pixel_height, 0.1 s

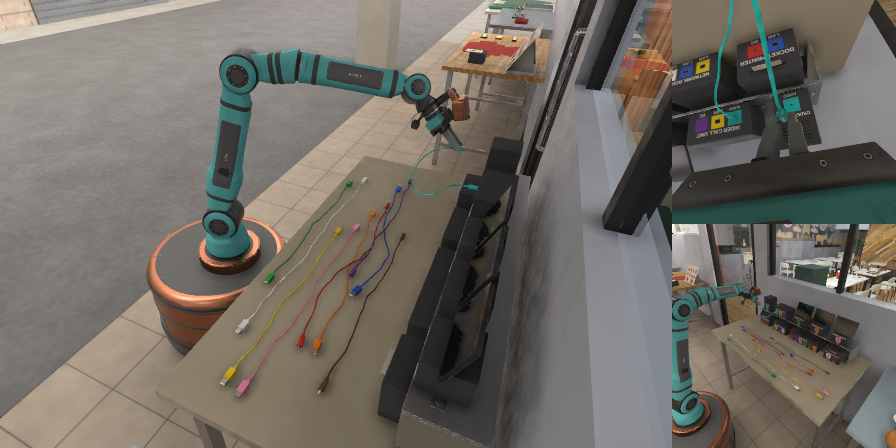R 400 558 1188, 65 68 -34, 46 1 89, 11. Camera 783, 1 60 80, 100 -1 0

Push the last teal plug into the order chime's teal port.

R468145224500495499489
